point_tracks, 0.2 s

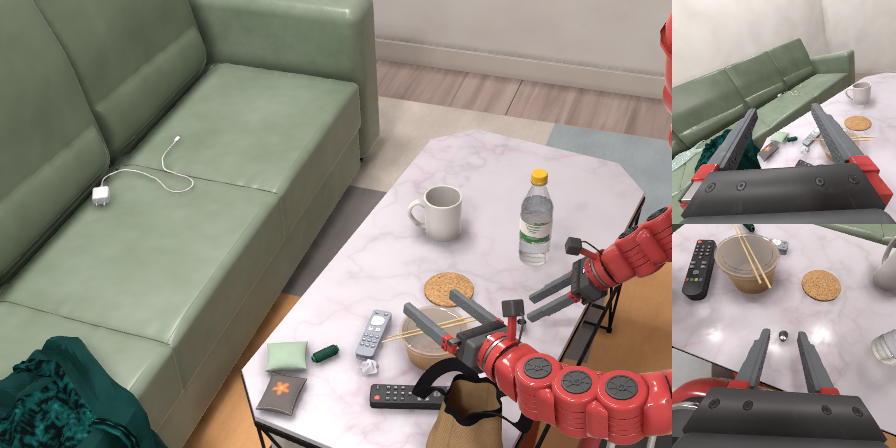R 372 154 1864, -66 46 59, 22 -63 75, 40. L 152 124 1548, -55 -43 71, 83 -19 53, 80. Camera 1835, -7 -77 -63
0: (586.8, 277.9, 1.794)
1: (533.3, 316.7, 1.842)
2: (535.7, 294.5, 1.887)
10: (484.3, 343.4, 1.463)
11: (457.7, 295.6, 1.574)
12: (407.6, 310.8, 1.521)

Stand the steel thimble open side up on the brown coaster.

0: (585.2, 279.7, 1.797)
1: (531.9, 318.6, 1.845)
2: (534.4, 296.4, 1.890)
10: (484.3, 343.5, 1.463)
11: (457.7, 295.6, 1.574)
12: (407.6, 310.8, 1.521)
